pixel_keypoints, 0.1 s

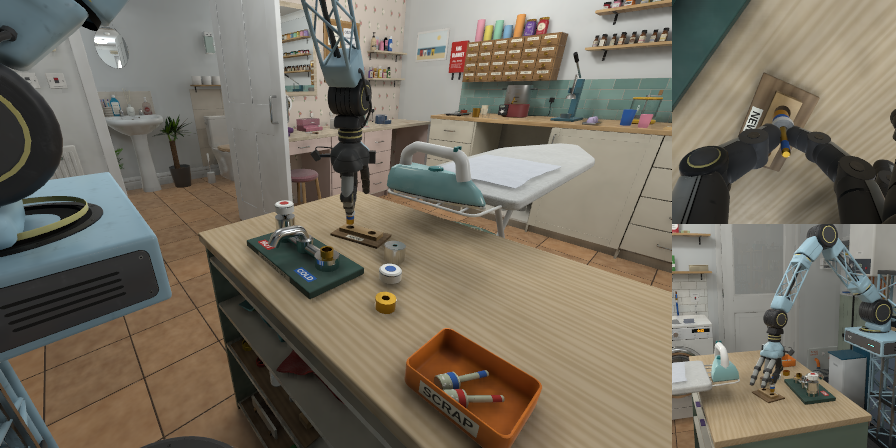R 40 -55 859, 3 88 48, 21 -47 85, 3, tips 0 -15 176, 30 109 169, 0 11 178, -30 109 169. Camera 386, -1 -92 -40

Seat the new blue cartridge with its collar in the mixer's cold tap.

R510399463511466470512463462t500507497i500492505m500487495r500492505
